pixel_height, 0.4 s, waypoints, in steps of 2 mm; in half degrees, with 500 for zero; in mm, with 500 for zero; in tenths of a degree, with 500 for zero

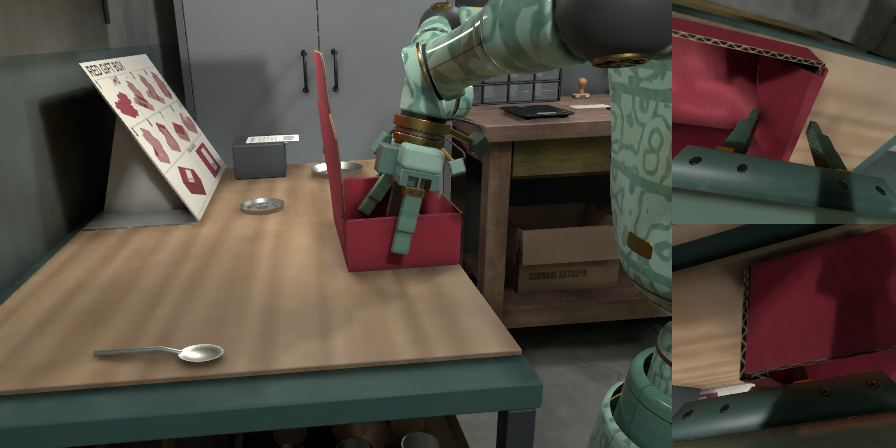R 39 269 894, -59 80 -5, 8 0 -100, 9. L 67 252 693, -23 97 -9, 7 -7 -100, 62. Base. Camera 1163, -1 32 95, 100 4 0

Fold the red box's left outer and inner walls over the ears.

R365208444500501502498 L388246449487504539499 B500500500
